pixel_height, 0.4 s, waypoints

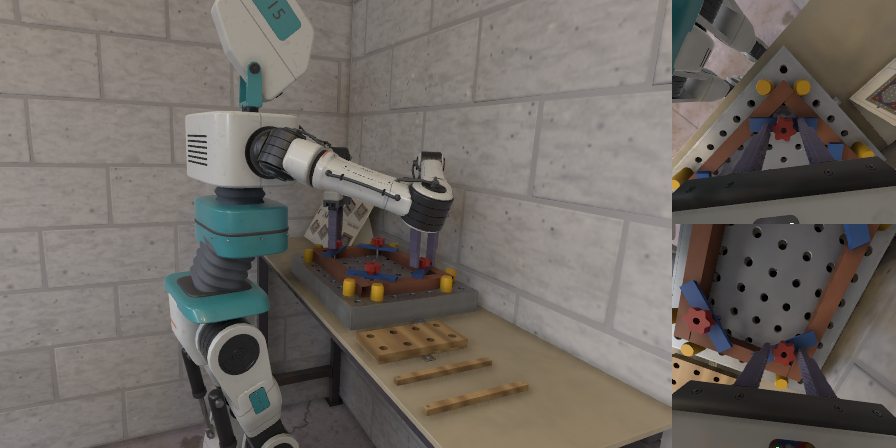R 242 310 1101, -1 100 0, 80 1 60, 51. L 7 310 1274, 0 100 0, 24 0 97, 52. Base. Camera 424, 1 19 98, 100 -3 0

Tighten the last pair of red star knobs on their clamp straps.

R422260115501401500500 L334241115500391500500 B500500500
